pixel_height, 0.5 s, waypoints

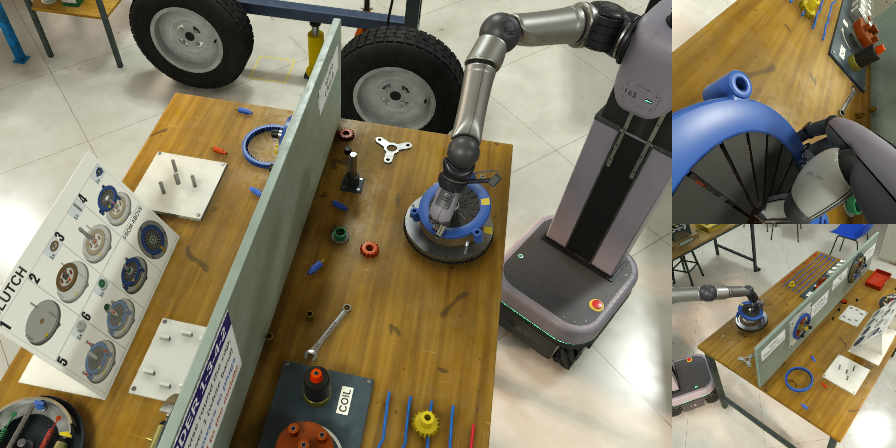R 253 1159 932, 10 97 22, -50 24 -83, 26, tips 16 17 95, 13 70 101, 6 41 57, -8 37 46. Base. Camera 1244, 0 78 63, 100 0 0

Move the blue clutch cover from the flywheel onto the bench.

R445220104502497503485t500521493i503470492m499500500r500499500 B500500500
